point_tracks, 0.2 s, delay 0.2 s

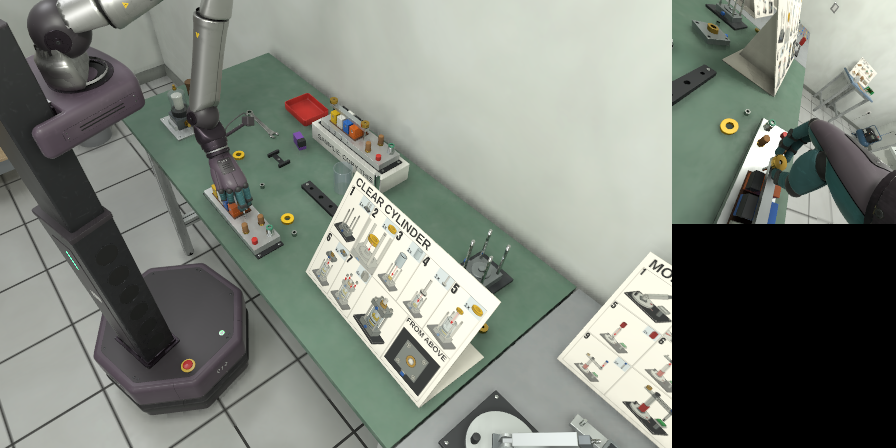R -246 -57 1277, 1 68 73, 52 62 -59, 16, tips 15 29 124, 24 61 125, 6 60 125, -10 43 56, -22 42 51. Base. Camera 1009, 0 -66 -75
0: (232.6, 165.7, 1.189)
1: (237.5, 197.0, 1.288)
2: (243.1, 205.3, 1.267)
3: (0.015, 0.029, 0.124)
4: (0.024, 0.061, 0.125)
5: (0.006, 0.060, 0.125)
6: (-0.010, 0.043, 0.056)
7: (-0.022, 0.042, 0.051)
base: (0.000, 0.000, 0.000)

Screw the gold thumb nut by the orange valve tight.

0: (233.8, 165.2, 1.191)
1: (242.3, 197.5, 1.287)
2: (239.2, 203.1, 1.273)
3: (0.017, 0.047, 0.119)
4: (0.022, 0.054, 0.122)
5: (0.006, 0.056, 0.123)
